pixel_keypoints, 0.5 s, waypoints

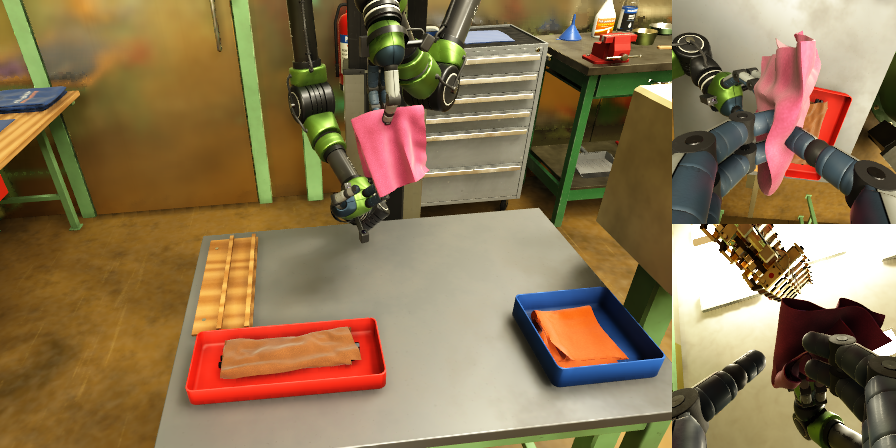R 56 -68 944, 20 -24 -95, 94 -21 26, 28, tips 0 -23 145, 12 22 147, -12 23 147. L 86 -187 857, 5 88 48, 21 46 -86, 1, tips 0 9 142, 12 -11 146, -12 -8 145. Base. Camera 1560, -4 -84 -54

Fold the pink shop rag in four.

R514470499520447501536442497t500508499i500492498m500492498 L548228500550339503546335497t500484492i500516493m500513494 B500500500
